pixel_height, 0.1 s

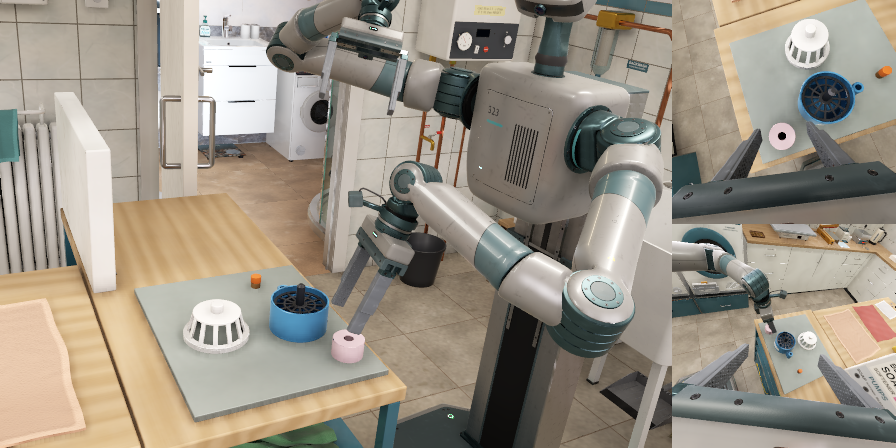R 70 295 1317, -13 73 -67, -99 -15 4, 128. L 77 608 1025, -35 93 -10, -29 0 96, 83. Camera 703, 4 39 92, 100 -9 0

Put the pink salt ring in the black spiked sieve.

R356098409500500500500 L351320082500499499500
